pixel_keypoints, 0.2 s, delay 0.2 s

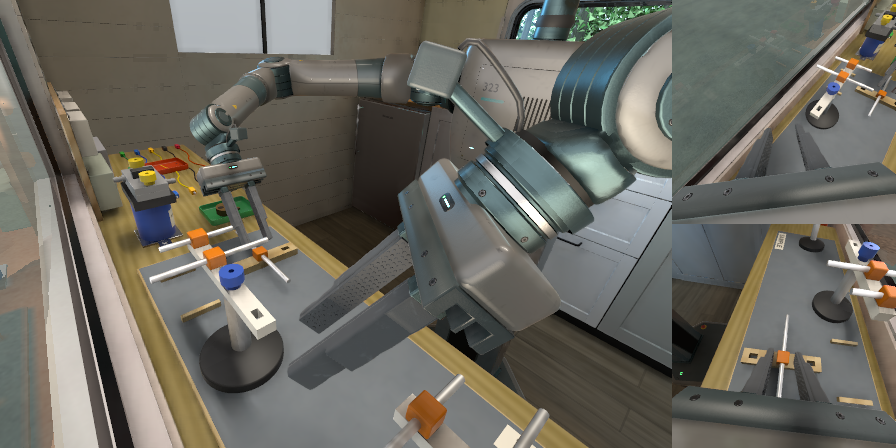R -166 30 677, 38 92 -6, -78 28 -57, 37. L -18 95 264, -67 62 41, 7 -49 87, 43. Base. Camera 436, 5 -87 -49

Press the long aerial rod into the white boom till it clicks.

R403455504435527505410540504 L594546500 B500500500
